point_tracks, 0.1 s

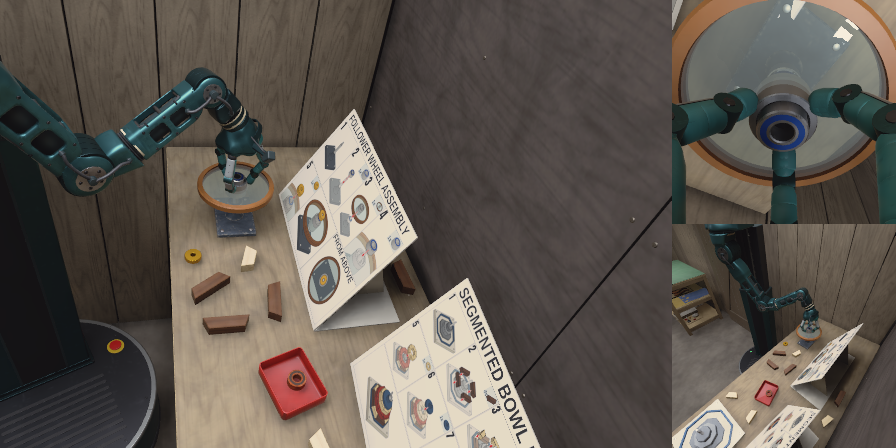R -224 -100 1164, -18 72 67, -93 10 -35, 41, tips 0 -29 152, 24 14 152, -26 15 152. Base. Camera 876, 18 -72 -67
0: (238.5, 134.4, 1.083)
1: (249.1, 177.7, 1.175)
2: (222.0, 179.5, 1.153)
3: (0.000, -0.029, 0.152)
4: (0.024, 0.014, 0.152)
5: (-0.026, 0.015, 0.152)
base: (0.000, 0.000, 0.000)

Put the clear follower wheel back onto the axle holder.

0: (238.0, 138.2, 1.089)
1: (245.4, 181.2, 1.178)
2: (225.0, 182.6, 1.162)
3: (0.000, -0.009, 0.143)
4: (-0.001, 0.000, 0.138)
5: (-0.002, -0.001, 0.138)
